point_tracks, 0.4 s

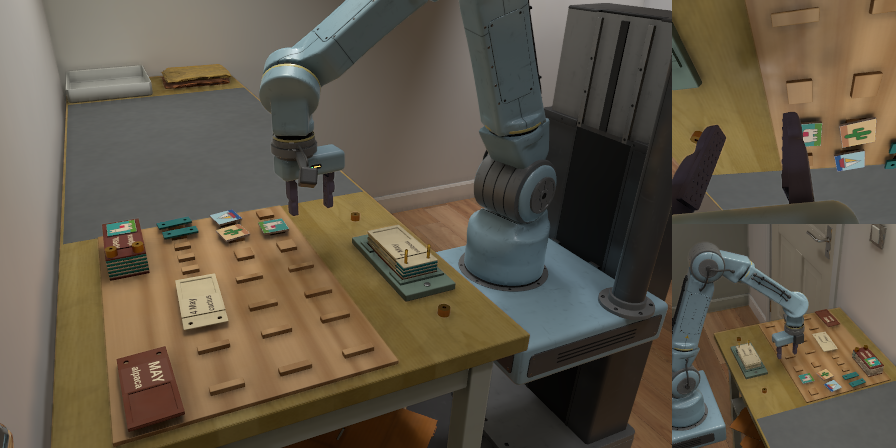R -62 -28 901, 1 89 45, -88 22 -42, 50. Camera 1247, -1 -89 -45
0: (292.5, 132.4, 0.847)
1: (315.6, 200.9, 0.916)
2: (275.3, 210.0, 0.887)

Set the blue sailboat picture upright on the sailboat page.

0: (231.9, 133.4, 0.910)
1: (256.4, 197.2, 0.980)
2: (217.8, 206.1, 0.948)
